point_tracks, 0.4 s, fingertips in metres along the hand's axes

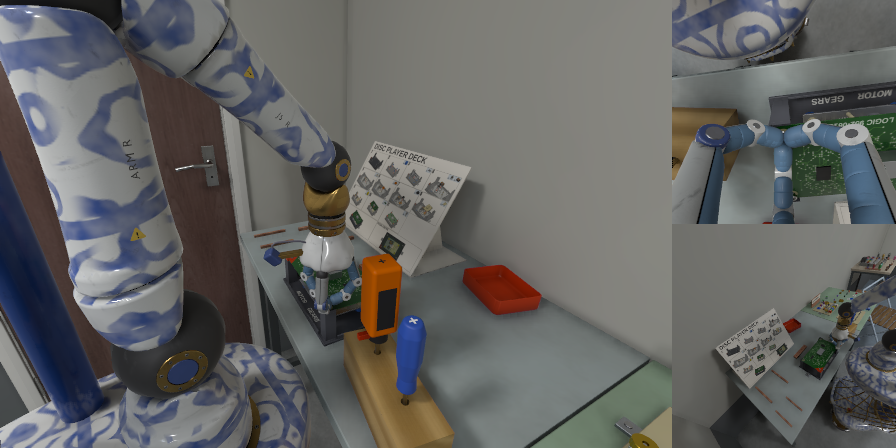R -14 144 573, 0 91 41, 19 -40 90, 3, tips 0 -9 132, 8 4 132, -10 5 132. Base. Camera 437, 0 -92 -40
0: (326.3, 244.1, 0.524)
1: (325.9, 307.7, 0.562)
2: (328.7, 299.5, 0.583)
3 thumb: (0.000, -0.009, 0.132)
4 index: (0.008, 0.004, 0.132)
5 middle: (-0.010, 0.005, 0.132)
base: (0.000, 0.000, 0.000)

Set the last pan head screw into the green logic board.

0: (326.3, 245.5, 0.525)
1: (325.6, 309.7, 0.561)
2: (328.9, 299.9, 0.586)
3 thumb: (0.000, -0.012, 0.132)
4 index: (0.010, 0.005, 0.133)
5 middle: (-0.012, 0.006, 0.132)
